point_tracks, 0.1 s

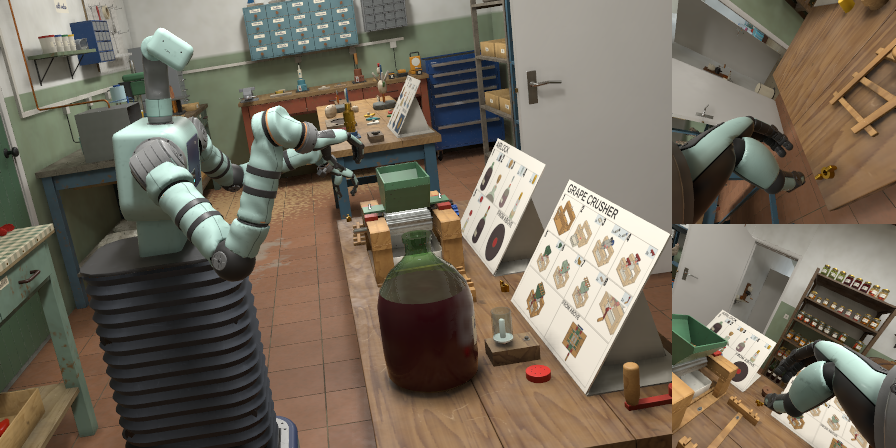R 26 -133 1500, 42 66 63, 85 -53 -1, 25, tips 13 20 104, 20 58 105, 5 59 105. L 36 -105 2371, 7 86 51, -95 21 -22, 30, tips 13 -18 105, 20 -61 106, 6 -61 105. Base. Camera 1409, -15 -95 -27
0: (323.5, 119.9, 1.424)
1: (338.2, 167.0, 1.500)
2: (356.0, 155.9, 1.499)
3: (0.013, 0.020, 0.104)
4: (0.020, 0.058, 0.105)
5: (0.005, 0.059, 0.105)
10: (343.1, 160.7, 2.310)
11: (338.5, 193.8, 2.366)
12: (352.4, 190.9, 2.377)
13: (0.013, -0.018, 0.105)
14: (0.020, -0.061, 0.106)
15: (0.006, -0.061, 0.105)
base: (0.000, 0.000, 0.000)

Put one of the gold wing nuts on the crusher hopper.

0: (323.5, 119.9, 1.424)
1: (338.3, 167.0, 1.500)
2: (356.1, 156.0, 1.499)
10: (343.0, 161.5, 2.312)
11: (338.4, 194.6, 2.367)
12: (352.4, 191.7, 2.378)
